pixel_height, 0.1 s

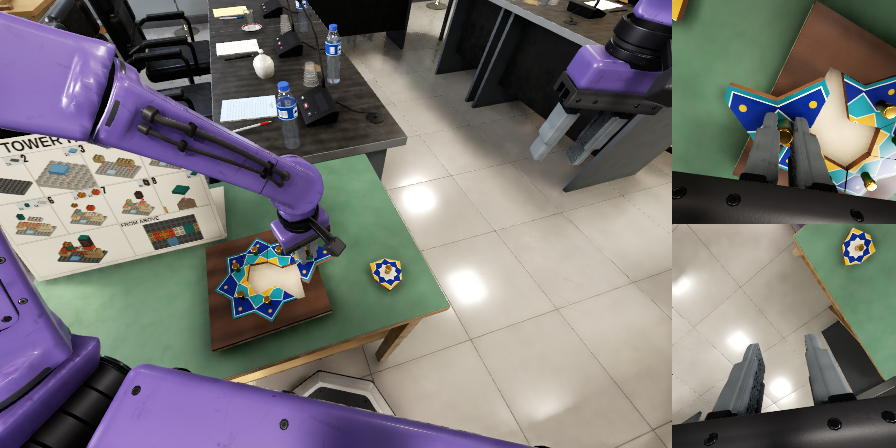R 318 243 307, 0 100 0, -98 0 17, 40. L -63 489 278, 0 100 0, -82 0 -57, 15. Base. Camera 574, 0 81 59, 100 0 0

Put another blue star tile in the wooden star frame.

R558150331 L292261085499450500485 B500500500
